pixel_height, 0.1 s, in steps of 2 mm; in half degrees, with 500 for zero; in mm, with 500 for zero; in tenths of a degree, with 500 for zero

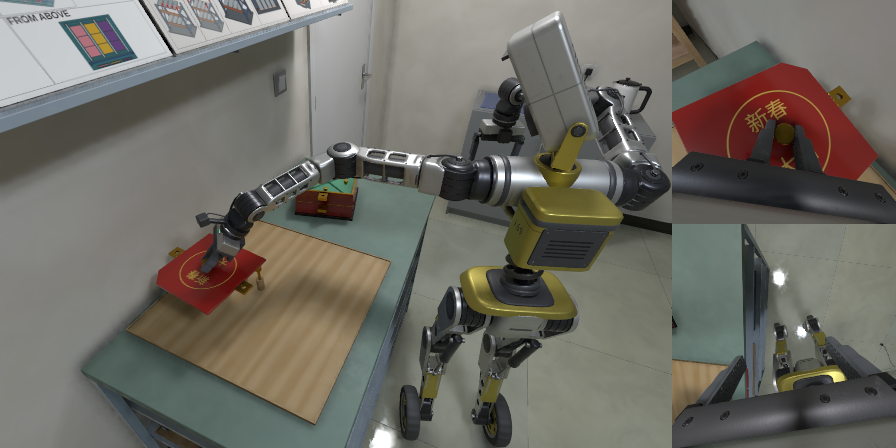R 488 511 972, 0 100 0, 100 0 -6, 110. L -325 656 655, -62 77 -16, -25 0 97, 25. Base. Camera 1664, 1 62 78, 100 -2 0

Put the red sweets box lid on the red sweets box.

R491159577500500500500 L222249508500513500475
